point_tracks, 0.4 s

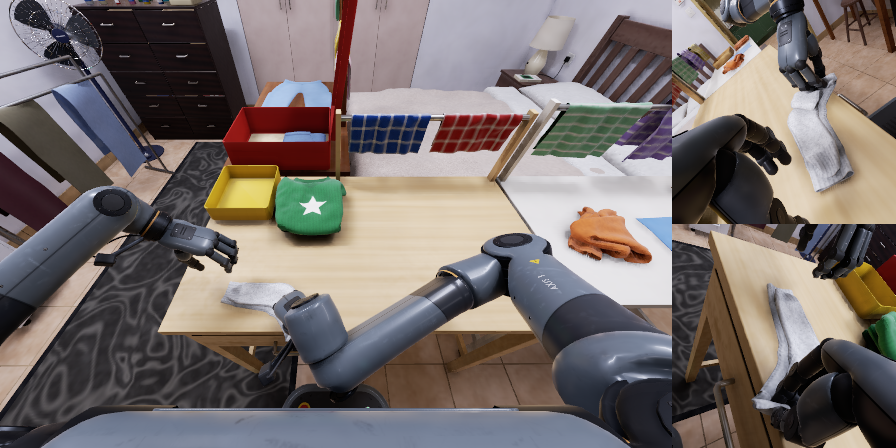R -89 236 518, 10 72 69, -62 -50 61, 0, tips 17 42 122, 24 57 124, 6 56 123, -13 53 121. L -296 102 560, 6 64 77, -100 5 4, 56, tips 17 -10 124, 27 -82 124, 6 -83 125, -16 -83 121. Base. Head 0 50. Camera 1349, 0 -64 -77
0: (282.0, 302.3, 0.435)
1: (297.9, 331.3, 0.511)
2: (293.4, 324.4, 0.524)
3: (0.017, 0.042, 0.122)
4: (0.024, 0.057, 0.124)
5: (0.006, 0.056, 0.123)
6: (-0.013, 0.053, 0.121)
10: (186.1, 235.3, 0.468)
11: (198.3, 265.4, 0.561)
12: (228.7, 264.1, 0.558)
13: (0.017, -0.010, 0.124)
14: (0.027, -0.082, 0.124)
15: (0.006, -0.083, 0.125)
16: (-0.016, -0.083, 0.121)
base: (0.000, 0.000, 0.000)
head: (-0.001, 0.872)

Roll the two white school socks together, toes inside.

0: (278.9, 296.2, 0.434)
1: (296.6, 328.7, 0.506)
2: (292.1, 322.0, 0.519)
3: (0.021, 0.071, 0.107)
4: (0.022, 0.038, 0.116)
5: (0.006, 0.046, 0.120)
6: (-0.013, 0.052, 0.121)
10: (186.1, 235.3, 0.468)
11: (198.3, 265.4, 0.561)
12: (228.8, 264.1, 0.558)
13: (0.017, -0.011, 0.124)
